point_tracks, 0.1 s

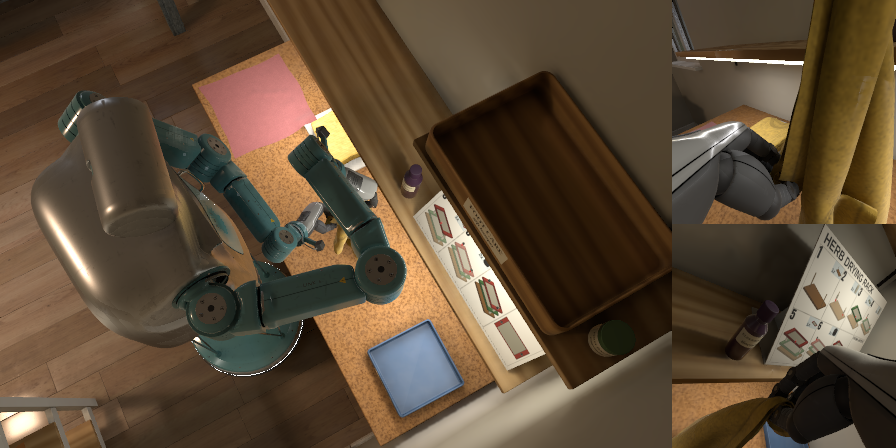R 53 -59 1303, 0 31 95, 96 27 -9, 0, tips 16 45 122, 25 54 125, 4 55 124. L -8 1 1525, 58 27 77, -4 95 -30, 0, tips 17 -45 121, 21 -59 125, 4 -56 123. Base. Camera 1698, -1 -30 -95
0: (359.8, 177.7, 1.189)
1: (353.6, 196.3, 1.304)
2: (361.9, 198.6, 1.302)
3: (0.016, 0.045, 0.122)
4: (0.025, 0.054, 0.125)
5: (0.004, 0.055, 0.124)
10: (304.8, 210.6, 1.432)
11: (332.0, 226.7, 1.522)
12: (332.3, 219.7, 1.528)
13: (0.017, -0.045, 0.121)
14: (0.021, -0.059, 0.125)
15: (0.004, -0.056, 0.123)
base: (0.000, 0.000, 0.000)

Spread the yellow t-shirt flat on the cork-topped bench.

0: (360.2, 179.5, 1.189)
1: (353.5, 196.8, 1.305)
2: (362.1, 198.9, 1.303)
3: (0.018, 0.065, 0.112)
4: (0.020, 0.037, 0.117)
5: (0.005, 0.048, 0.121)
10: (304.3, 208.1, 1.430)
11: (331.1, 224.8, 1.521)
12: (331.5, 217.8, 1.527)
13: (0.019, -0.064, 0.112)
14: (0.020, -0.040, 0.117)
15: (0.004, -0.052, 0.121)
